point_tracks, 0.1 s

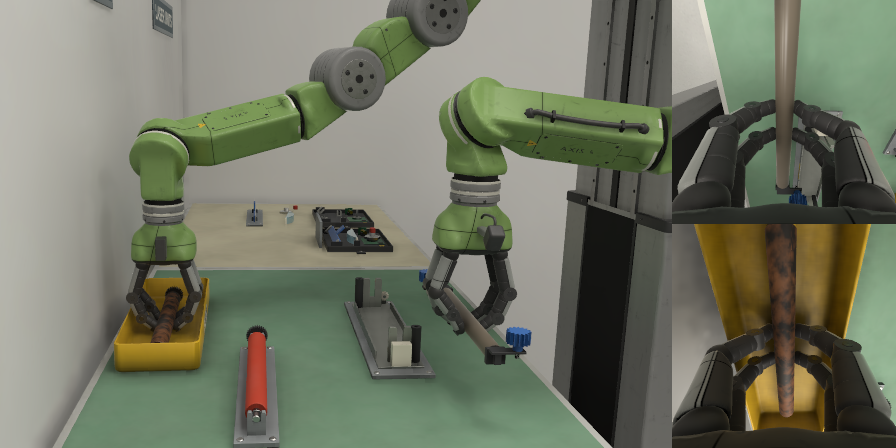R -255 142 1090, -2 98 21, 99 0 12, 16, tips 19 -16 146, 18 17 146, -18 17 146, -18 -16 145. L 165 120 910, -2 98 19, -100 0 -10, 12, tips 18 14 145, 18 -14 145, -18 -14 145, -18 14 145. Base. Camera 377, 2 -98 -19
0: (163.4, 239.7, 1.066)
1: (153.1, 317.7, 1.088)
2: (177.7, 317.2, 1.093)
3: (0.019, -0.016, 0.146)
4: (0.018, 0.017, 0.146)
5: (-0.018, 0.017, 0.146)
6: (-0.018, -0.016, 0.145)
10: (471.9, 224.9, 0.887)
11: (453.6, 318.8, 0.908)
12: (478.7, 318.6, 0.912)
13: (0.018, 0.014, 0.145)
14: (0.018, -0.014, 0.145)
15: (-0.018, -0.014, 0.145)
16: (-0.018, 0.014, 0.145)
base: (0.000, 0.000, 0.000)

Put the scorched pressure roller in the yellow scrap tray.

0: (163.9, 241.3, 1.067)
1: (158.5, 319.0, 1.090)
2: (173.0, 318.8, 1.093)
3: (0.019, 0.009, 0.132)
4: (0.018, -0.019, 0.125)
5: (-0.018, -0.020, 0.124)
6: (-0.018, 0.019, 0.124)
10: (472.3, 224.4, 0.887)
11: (458.7, 318.3, 0.909)
12: (474.3, 318.2, 0.911)
13: (0.018, -0.010, 0.133)
14: (0.018, 0.023, 0.122)
15: (-0.018, 0.021, 0.124)
16: (-0.018, -0.021, 0.124)
